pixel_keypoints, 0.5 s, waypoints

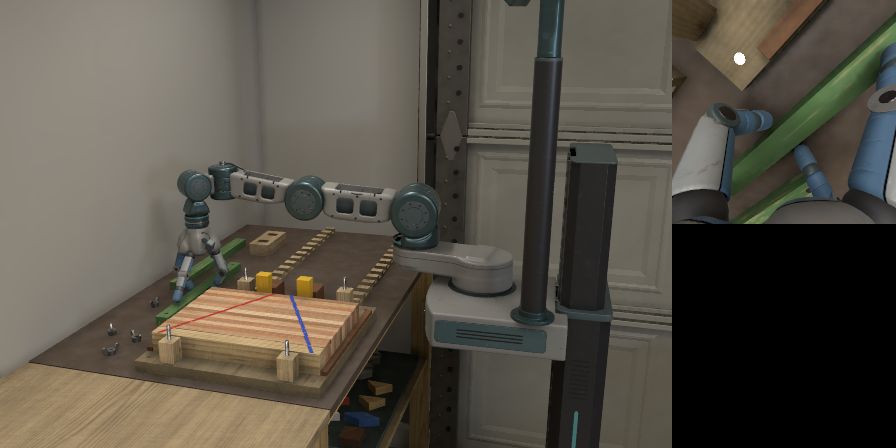R -338 157 1856, 2 96 27, -95 -6 30, 43, tips 0 -31 157, 124 0 138, 0 30 157, -124 0 138. Base. Camera 679, -1 -96 -27

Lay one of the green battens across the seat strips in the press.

R363526501376595501356592500t500504500i500500500m500496500r500500500 B500500500
